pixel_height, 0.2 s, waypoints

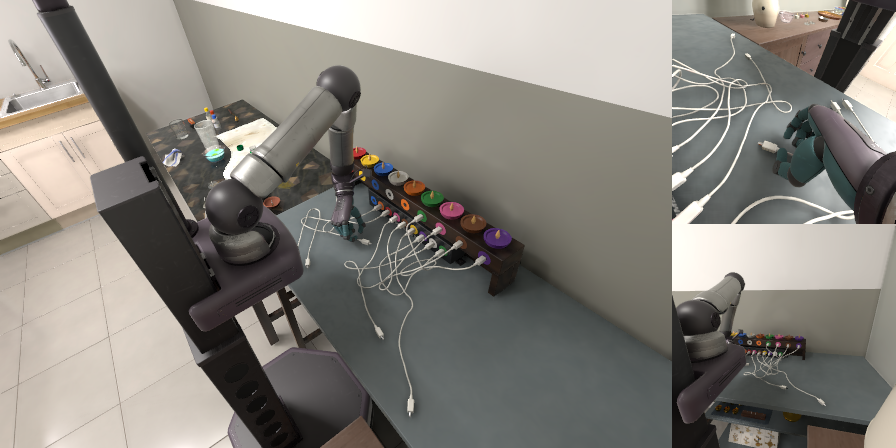R -29 778 830, 39 89 -24, -54 1 -84, 7, tips 17 31 107, 18 63 108, 7 43 74, -10 41 66, -21 39 59. Base. Camera 801, -9 65 75, 99 13 0

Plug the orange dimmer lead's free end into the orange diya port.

R359236021500498501501t501500500i500500500m499500500r500500500l500500499 B500500500
